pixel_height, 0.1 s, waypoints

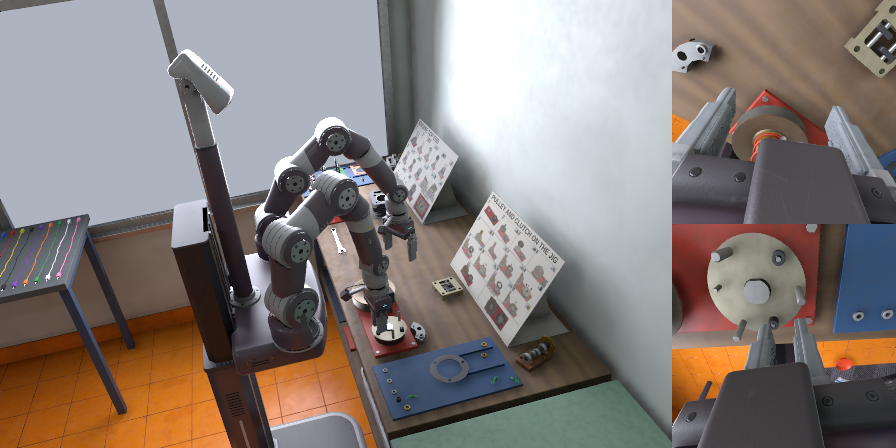R 1 1102 1200, 0 100 0, 34 0 -94, 22. L 91 1048 1481, 1 100 0, 67 -1 -74, 94. Base. Camera 1188, -6 53 85, 99 11 0

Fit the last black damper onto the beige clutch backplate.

R380327092500517500499 L399250140500500500500 B500499500
